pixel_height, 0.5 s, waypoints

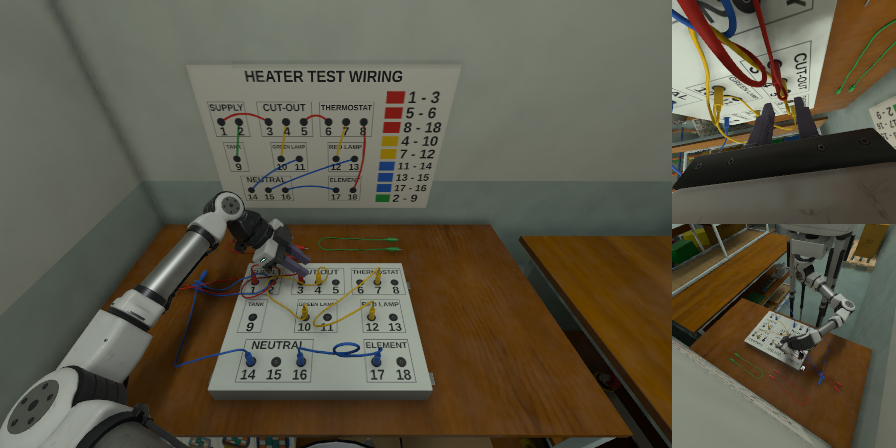R -78 502 457, 68 73 -2, 3 0 100, 29. Base. Head 0 39. Camera 614, 0 63 78, 100 0 0

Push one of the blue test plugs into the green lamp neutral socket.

R276240201507535541512 B499500500
